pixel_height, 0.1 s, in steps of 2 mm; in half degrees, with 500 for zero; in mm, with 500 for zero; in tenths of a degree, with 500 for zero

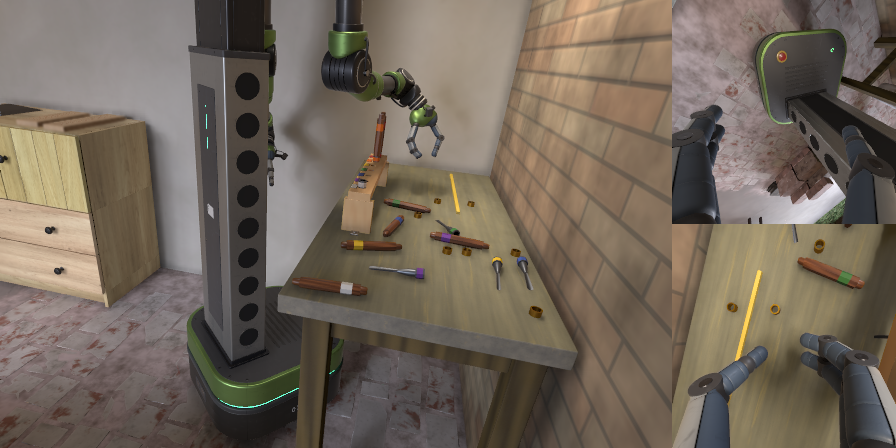R 315 278 1288, 16 92 -37, -98 11 -14, 36, tips 0 -27 146, 12 26 147, -12 26 147. L -232 492 1491, 3 92 -38, 40 -36 -84, 126, tips 0 75 145, 12 -74 147, -12 -74 147. Base. Camera 1181, 3 39 92, 100 -8 0

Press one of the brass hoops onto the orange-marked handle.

R432163437519515506501t500499499i500500499m500501500 L265183344500500500500 B500500500
